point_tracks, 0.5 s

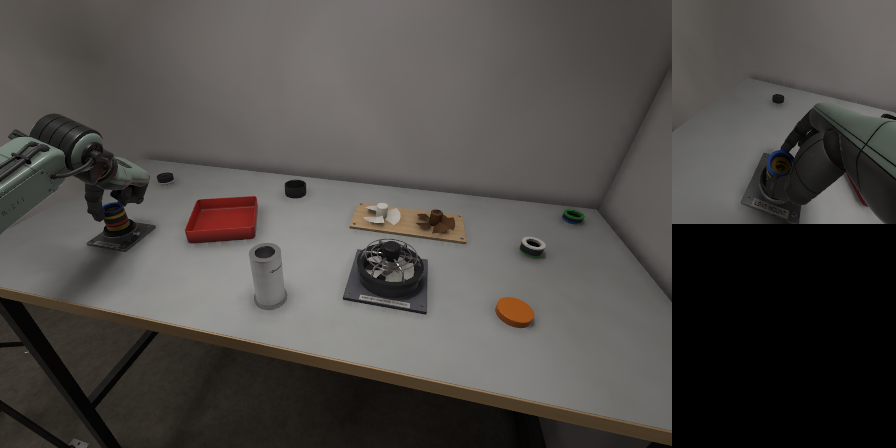R -488 -38 740, -45 68 58, 26 -52 81, 27, tips 20 23 149, 20 85 150, 8 54 76, -13 52 68. Base. Camera 1312, 1 -84 -54
0: (115.4, 162.5, 0.670)
1: (102.6, 210.9, 0.721)
2: (119.9, 200.6, 0.759)
3: (0.020, 0.023, 0.149)
4: (0.020, 0.085, 0.150)
5: (0.008, 0.054, 0.076)
6: (-0.013, 0.052, 0.068)
base: (0.000, 0.000, 0.000)

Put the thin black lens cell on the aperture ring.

0: (112.5, 151.1, 0.656)
1: (96.8, 202.5, 0.702)
2: (121.6, 189.2, 0.753)
3: (0.020, 0.011, 0.149)
4: (0.020, 0.100, 0.150)
5: (0.008, 0.051, 0.086)
6: (-0.013, 0.051, 0.074)
